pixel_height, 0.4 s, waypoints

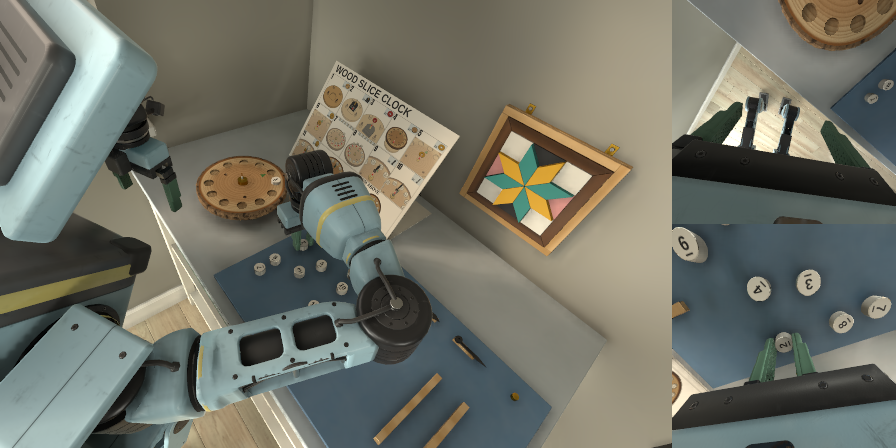R -4 596 492, 0 100 0, -86 0 -50, 23. L -302 463 474, 0 100 0, 91 0 -41, 110. Base. Camera 624, 9 73 68, 99 -12 0

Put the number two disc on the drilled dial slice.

R302236044499500500478 L149192161 B500500500
